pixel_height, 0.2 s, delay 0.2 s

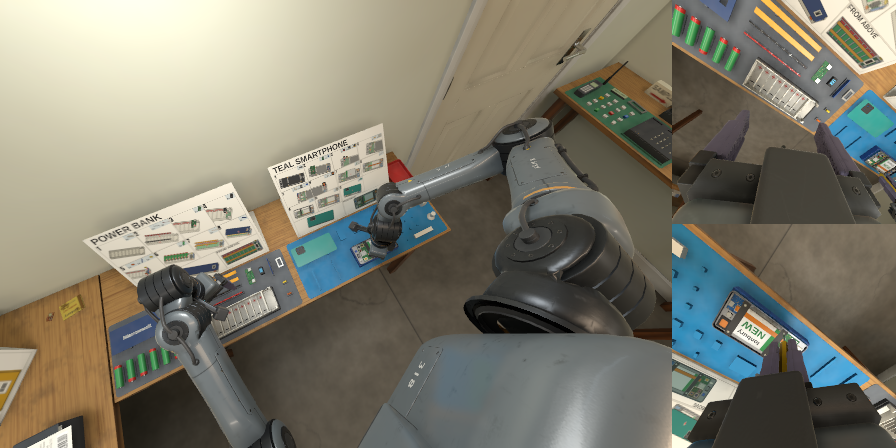R 134 813 259, 0 100 0, -23 0 -97, 13. L -317 680 79, 0 100 0, 62 0 79, 94. Base. Head -52 66. Camera 902, 0 91 41, 100 0 0

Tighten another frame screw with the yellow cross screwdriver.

R374250087500524500495 L215300221 B500500500
